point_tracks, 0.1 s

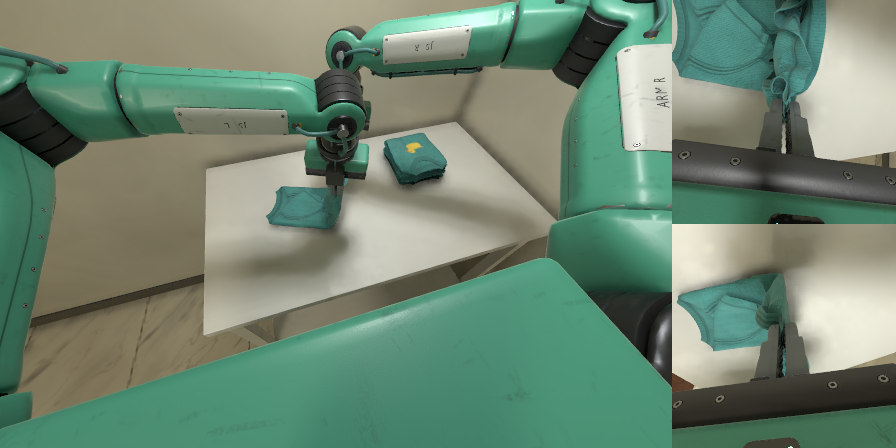R 14 -173 584, -5 70 71, 100 9 -2, 4. L 0 -78 520, -2 41 91, 100 9 -2, 5. Camera 530, 0 -57 -82
0: (344.3, 101.4, 0.499)
1: (335.7, 152.8, 0.585)
2: (345.6, 153.6, 0.584)
10: (336.1, 149.8, 0.410)
11: (340.6, 188.0, 0.519)
12: (329.3, 187.0, 0.520)

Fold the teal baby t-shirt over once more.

0: (334.6, 100.6, 0.499)
1: (331.6, 152.4, 0.585)
2: (339.6, 152.7, 0.584)
10: (324.3, 148.8, 0.412)
11: (334.7, 187.2, 0.520)
12: (324.0, 186.8, 0.521)
